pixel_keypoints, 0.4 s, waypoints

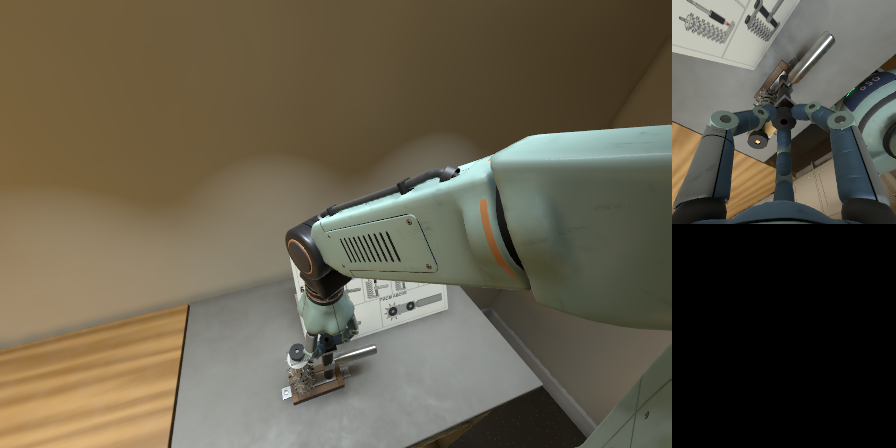R -17 221 494, 0 78 63, 47 55 -69, 22, tips 0 -18 146, 16 9 145, -18 10 146. Base. Camera 1534, 0 -78 -63

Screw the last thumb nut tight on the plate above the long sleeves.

R489616507488661496493680516t500514493i484491491m519488489 B499500500
